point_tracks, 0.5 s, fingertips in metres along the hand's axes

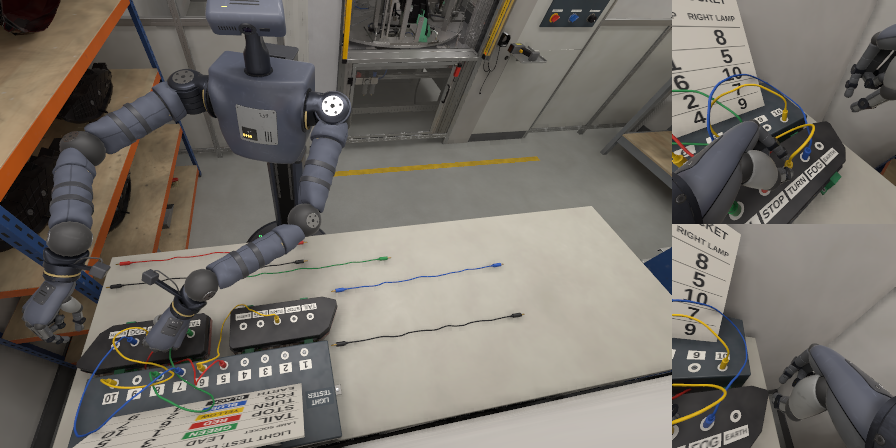R -596 243 674, -6 76 65, -42 57 -71, 6, tips 15 32 124, 16 63 125, 7 43 74, -10 40 66, -21 39 59. L -468 279 756, -67 32 67, 18 -81 56, 0, tips 11 -36 125, 17 -57 127, 7 -45 63, -11 -43 56, -22 -42 51. Base. Camera 908, 6 -60 -79
0: (39.0, 299.3, 0.596)
1: (76.1, 326.4, 0.683)
2: (63.9, 336.0, 0.665)
3 thumb: (0.015, 0.032, 0.124)
4 index: (0.016, 0.063, 0.125)
5 middle: (0.007, 0.043, 0.074)
6 ring: (-0.010, 0.040, 0.066)
7 little: (-0.021, 0.039, 0.059)
10: (162.8, 330.2, 0.675)
11: (151.6, 329.6, 0.762)
12: (147.3, 337.8, 0.750)
13 thumb: (0.011, -0.036, 0.125)
14 index: (0.017, -0.057, 0.127)
15 middle: (0.007, -0.045, 0.063)
16 ring: (-0.011, -0.043, 0.056)
17 little: (-0.022, -0.042, 0.051)
base: (0.000, 0.000, 0.000)

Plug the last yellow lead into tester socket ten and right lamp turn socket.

0: (39.1, 299.5, 0.596)
1: (76.2, 326.4, 0.684)
2: (63.8, 336.2, 0.665)
4 index: (0.016, 0.063, 0.126)
6 ring: (-0.010, 0.041, 0.066)
10: (163.3, 330.9, 0.679)
11: (152.1, 330.3, 0.765)
12: (148.0, 338.3, 0.754)
13 thumb: (0.018, -0.069, 0.111)
14 index: (0.022, -0.025, 0.111)
15 middle: (0.007, -0.045, 0.064)
16 ring: (-0.011, -0.043, 0.057)
17 little: (-0.021, -0.041, 0.051)
